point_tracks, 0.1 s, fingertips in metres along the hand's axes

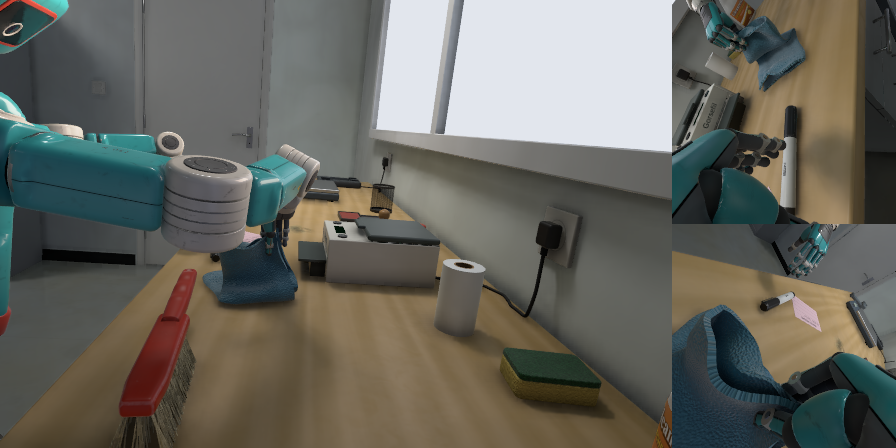R -113 40 703, -11 96 25, -36 -27 89, 2, tips 11 22 83, 15 34 83, 2 34 85, -8 30 81, -18 30 72. L -324 -11 915, -9 97 22, -82 -20 53, 63, tips 10 8 81, 14 -68 82, 3 -70 83, -9 -70 81, -18 -67 68. Camera 287, 9 -97 -22
0: (272.1, 175.8, 0.674)
1: (268.5, 249.2, 0.693)
2: (265.7, 244.9, 0.713)
3 thumb: (0.011, 0.022, 0.083)
4 index: (0.015, 0.034, 0.083)
5 middle: (0.002, 0.034, 0.085)
6 ring: (-0.008, 0.030, 0.081)
7 little: (-0.018, 0.030, 0.072)
10: (186.4, 162.7, 0.889)
11: (173.8, 214.4, 0.938)
12: (198.2, 221.8, 0.893)
13 thumb: (0.010, 0.008, 0.081)
14 index: (0.014, -0.068, 0.082)
15 middle: (0.003, -0.070, 0.083)
16 ring: (-0.009, -0.070, 0.081)
17 little: (-0.018, -0.067, 0.068)

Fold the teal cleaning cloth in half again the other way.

0: (270.9, 176.2, 0.677)
1: (267.6, 249.2, 0.697)
2: (265.0, 245.5, 0.715)
3 thumb: (0.019, 0.065, 0.045)
4 index: (0.010, 0.007, 0.065)
5 middle: (0.005, 0.017, 0.074)
6 ring: (-0.008, 0.029, 0.081)
7 little: (-0.017, 0.030, 0.072)
10: (186.3, 162.6, 0.889)
11: (173.7, 214.4, 0.937)
12: (198.1, 221.8, 0.893)
13 thumb: (0.010, 0.007, 0.081)
14 index: (0.014, -0.070, 0.082)
16 ring: (-0.008, -0.070, 0.080)
